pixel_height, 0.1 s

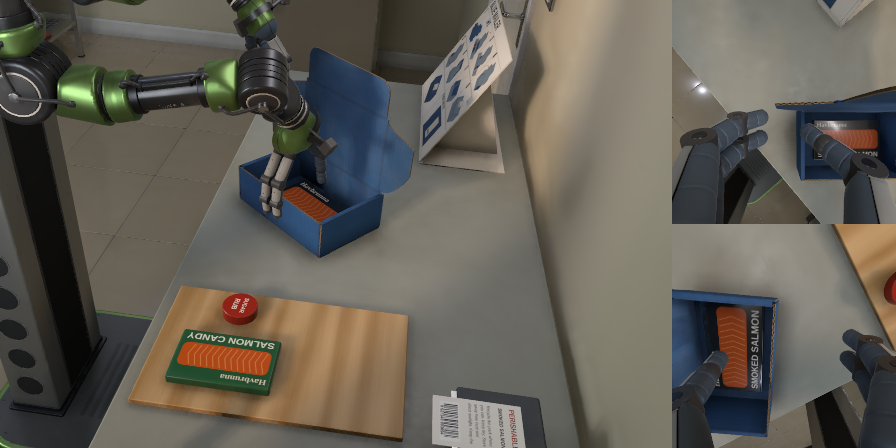R -24 630 955, 5 100 -2, -61 2 -79, 114, tips 0 -66 145, 12 65 147, -12 65 147. L -82 522 1226, 32 91 25, 61 0 -79, 32, tips 0 25 145, 12 -24 146, -12 -23 146. Base. Camera 757, 4 59 81, 100 -7 0

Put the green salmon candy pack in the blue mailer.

R276219131497481495499t500500500i500500500m500500500 L276066235500500500501t500500500i500500500m500499500 B500500500
